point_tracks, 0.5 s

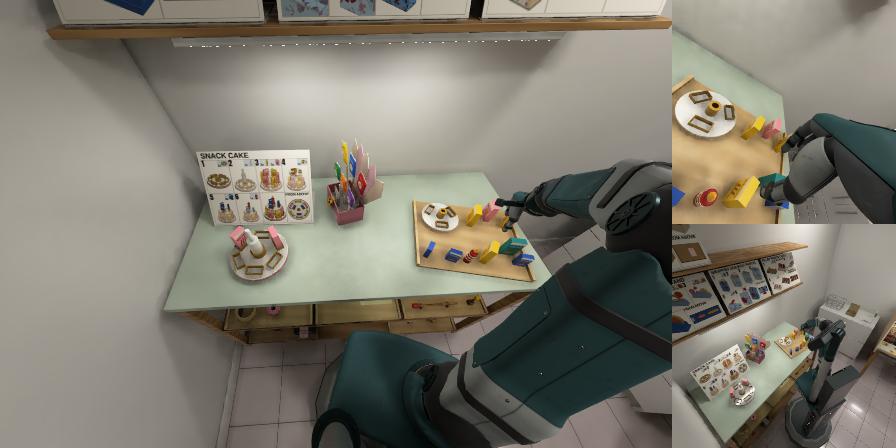R 531 -12 694, 9 63 77, 50 -70 52, 34, tips 15 13 125, 15 81 126, 7 44 74. Base. Head 19 54. Camera 774, 0 -59 -80
0: (528.5, 190.2, 0.602)
1: (505.4, 225.2, 0.680)
2: (507.2, 213.1, 0.708)
3: (0.015, 0.013, 0.125)
4: (0.015, 0.081, 0.126)
5: (0.007, 0.044, 0.074)
base: (0.000, 0.000, 0.000)
head: (0.331, 0.934)

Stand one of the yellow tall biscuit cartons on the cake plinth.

0: (515.9, 214.5, 0.661)
1: (495.4, 244.1, 0.740)
2: (498.3, 232.5, 0.767)
3: (0.015, 0.012, 0.125)
4: (0.015, 0.082, 0.126)
